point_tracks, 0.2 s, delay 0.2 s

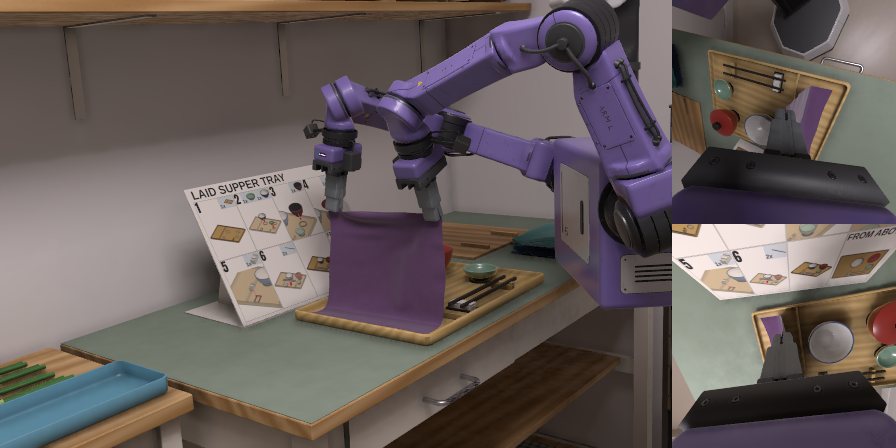R -4 -39 1633, -7 95 30, 63 -19 75, 2. L 175 -21 1484, 28 85 44, -57 52 -64, 2. Base. Camera 1304, -7 -98 -20
0: (337.7, 144.4, 1.597)
1: (329.8, 204.5, 1.625)
2: (336.7, 202.6, 1.641)
10: (415.8, 152.5, 1.431)
11: (428.6, 214.7, 1.477)
12: (434.6, 208.5, 1.491)
base: (0.000, 0.000, 0.000)

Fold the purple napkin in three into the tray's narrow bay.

0: (337.5, 169.4, 1.604)
1: (329.9, 228.7, 1.632)
2: (336.6, 226.7, 1.648)
10: (415.6, 180.3, 1.437)
11: (428.2, 241.3, 1.483)
12: (434.3, 234.8, 1.497)
